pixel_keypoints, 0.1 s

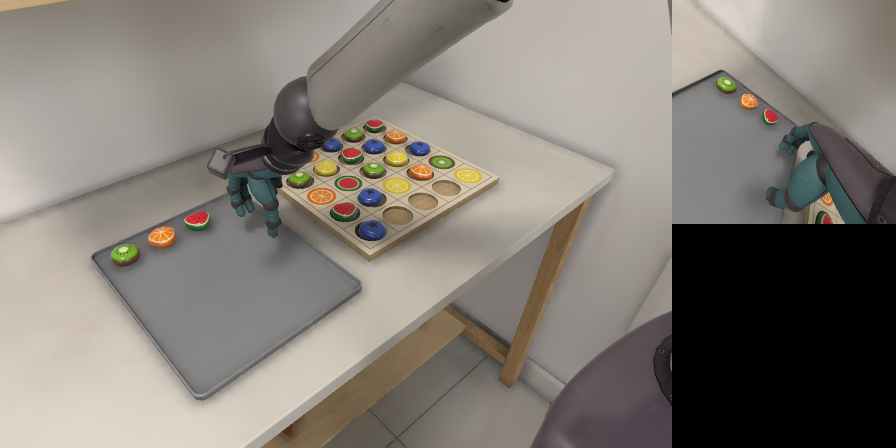R -117 -10 720, 0 78 63, -66 -47 59, 56, tips 15 11 125, 24 82 126, 7 82 126, -10 40 66, -21 40 59. Camera 1256, 0 -78 -62

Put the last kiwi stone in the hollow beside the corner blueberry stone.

R375388491406507498371478485t500500500i500500500m500500500r500500500l500499500
